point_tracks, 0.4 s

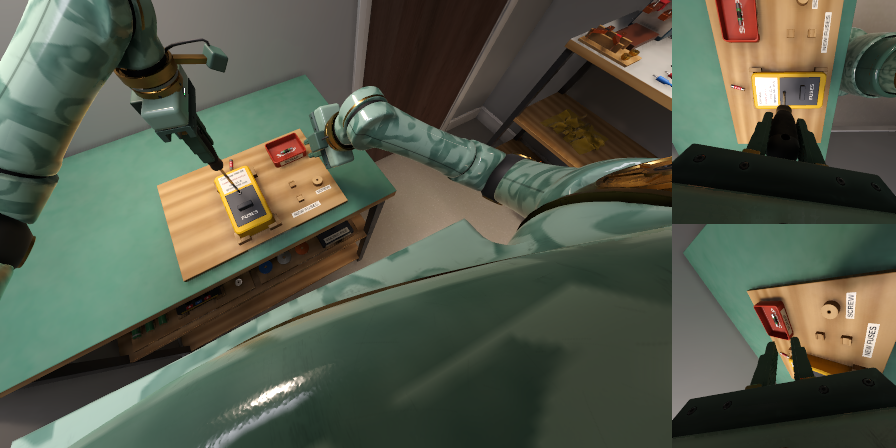R -58 -181 533, -52 -8 85, 30 91 27, 20. L -244 -142 419, 0 41 91, 27 88 -40, 32. Camera 536, 0 -41 -91
0: (337.4, 133.7, 0.431)
1: (308.0, 138.2, 0.528)
2: (313.6, 155.1, 0.539)
10: (159.1, 84.2, 0.310)
11: (205.3, 157.4, 0.409)
12: (204.2, 136.9, 0.429)

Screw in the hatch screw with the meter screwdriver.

0: (337.4, 133.6, 0.431)
1: (308.0, 138.2, 0.528)
2: (313.6, 155.0, 0.539)
10: (154.9, 79.0, 0.302)
11: (209.3, 150.6, 0.405)
12: (196.9, 138.1, 0.418)
